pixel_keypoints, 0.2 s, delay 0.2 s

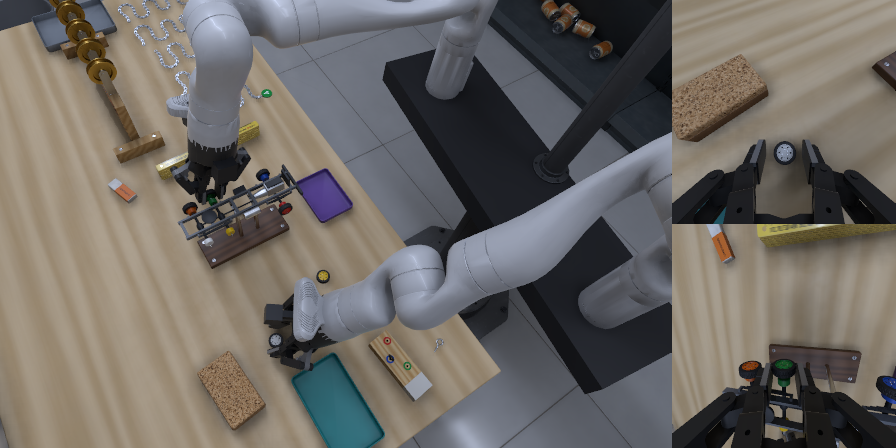R -220 -60 809, -24 56 79, 81 -33 48, 25. L -96 194 793, -66 37 66, -2 -88 47, 40. Camera 828, 7 -48 -88

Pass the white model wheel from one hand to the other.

R378381496371453504381449489 L486642507443658495443675519
